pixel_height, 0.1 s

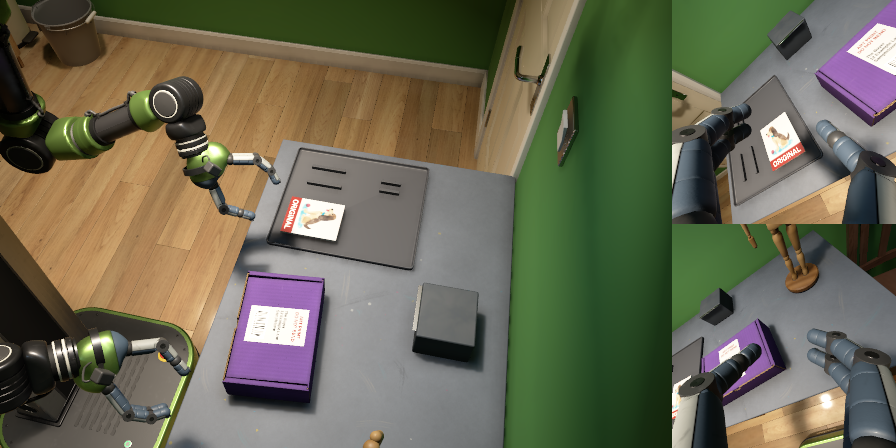R -254 871 330, 79 60 -15, -42 36 -83, 48, tips 0 -33 145, 12 32 147, -12 32 147. L -145 871 717, 80 57 -19, -55 58 -60, 69, tips 0 44 146, 12 -42 147, -12 -43 146. Base. Camera 1062, 0 80 60, 100 0 0

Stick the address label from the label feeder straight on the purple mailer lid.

R165392193497503498501t500499500i500500501m500500500 L259195192500500500501t500500500i500500500m500499501 B500500500
